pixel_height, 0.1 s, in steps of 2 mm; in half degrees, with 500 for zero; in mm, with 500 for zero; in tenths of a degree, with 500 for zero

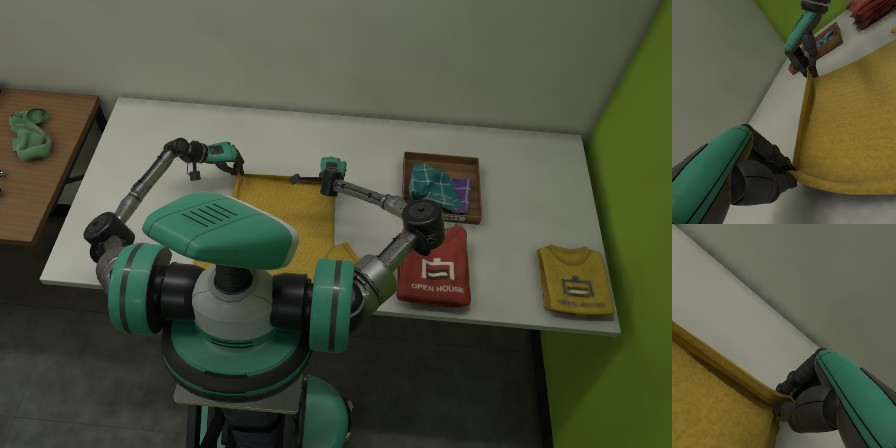R 7 1412 1143, 1 98 21, 4 -21 98, 0, tips 15 43 124, 22 54 127, 2 47 125, -13 47 122, -28 49 109. L -274 1415 1172, 27 96 11, -89 29 -35, 0, tips 18 -46 124, 22 -57 127, 5 -46 125, -13 -47 121, -27 -49 109. Base. Camera 2262, 2 82 57, 100 -2 0

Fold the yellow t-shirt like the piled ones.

R328176420501501500500t506538476i496473487m503491495r500501500 L239168419500496501501t502461476i497528487m500510493r500500500l500500500 B500500500
